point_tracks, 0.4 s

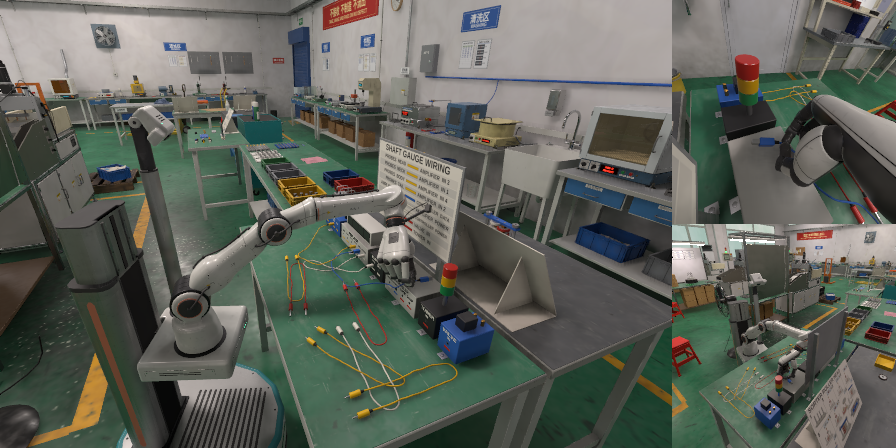R 253 195 1102, 35 90 26, -38 39 -84, 0, tips 25 63 153, 26 80 155, 10 64 89, -14 61 79, -31 60 72. Base. Camera 1554, 0 -91 -42
0: (401.0, 250.1, 1.071)
1: (412.5, 280.7, 1.110)
2: (411.3, 283.9, 1.093)
3: (0.025, 0.063, 0.153)
4: (0.026, 0.080, 0.155)
5: (0.010, 0.064, 0.089)
6: (-0.014, 0.061, 0.079)
7: (-0.031, 0.060, 0.072)
base: (0.000, 0.000, 0.000)

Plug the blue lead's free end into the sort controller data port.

0: (400.7, 252.8, 1.074)
1: (412.0, 283.1, 1.114)
2: (410.9, 286.4, 1.097)
3: (0.027, 0.072, 0.147)
4: (0.028, 0.071, 0.150)
5: (0.010, 0.063, 0.089)
6: (-0.015, 0.061, 0.079)
7: (-0.030, 0.059, 0.072)
